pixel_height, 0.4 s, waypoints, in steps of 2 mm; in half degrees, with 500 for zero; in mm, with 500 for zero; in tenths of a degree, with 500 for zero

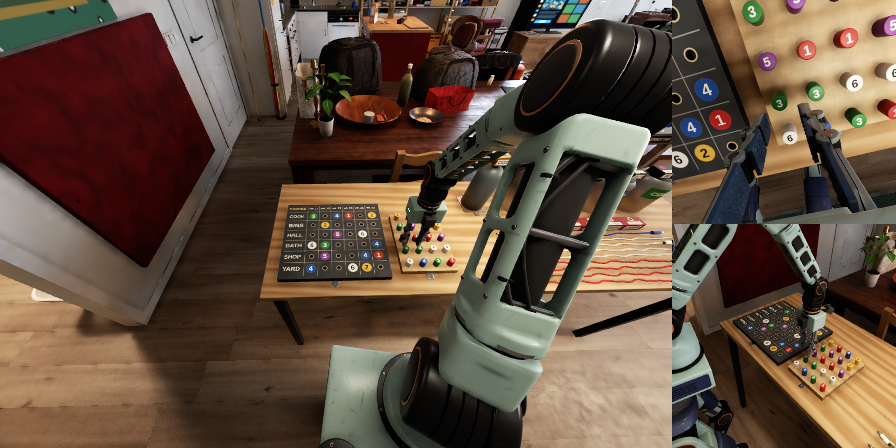R 263 629 453, 0 100 -1, 100 0 2, 36. Base. Camera 1535, 0 77 64, 100 0 0

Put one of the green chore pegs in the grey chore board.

R406247426501500500500
